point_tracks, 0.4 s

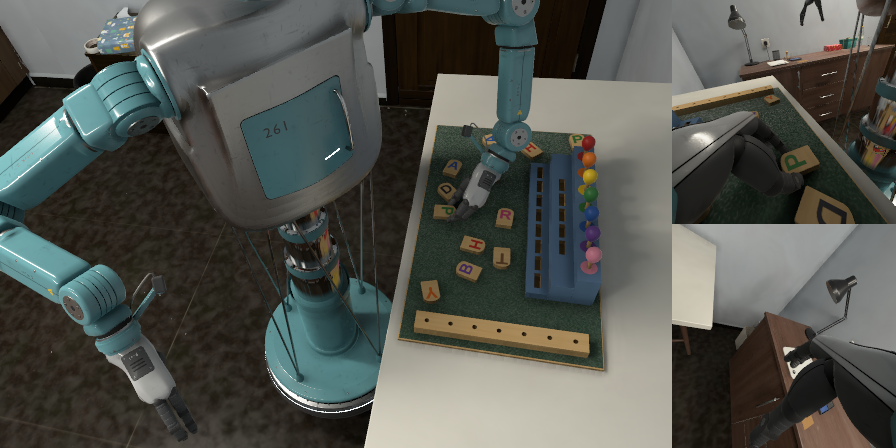R -258 281 914, 12 62 77, 52 62 -58, 96, tips 15 -12 123, 21 106 124, 4 106 125. L 276 -32 1357, -43 48 76, 19 -78 60, 19, tips 16 -23 125, 15 -70 126, 6 -43 74. Camera 1086, -12 -62 -77
0: (145.4, 366.0, 0.822)
1: (161.2, 370.3, 0.948)
2: (187.3, 428.3, 0.880)
3: (0.015, -0.012, 0.123)
4: (0.021, 0.106, 0.124)
5: (0.004, 0.106, 0.125)
10: (482.5, 182.5, 1.266)
11: (451.5, 203.4, 1.369)
12: (450.4, 215.9, 1.346)
13: (0.016, -0.023, 0.125)
14: (0.015, -0.070, 0.126)
15: (0.006, -0.043, 0.074)

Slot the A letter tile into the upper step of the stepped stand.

0: (145.5, 366.0, 0.821)
1: (161.2, 370.2, 0.948)
2: (187.4, 428.2, 0.880)
10: (482.3, 178.1, 1.256)
11: (451.9, 202.6, 1.355)
12: (451.2, 210.1, 1.341)
13: (0.016, -0.036, 0.121)
14: (0.017, -0.056, 0.123)
15: (0.006, -0.043, 0.069)
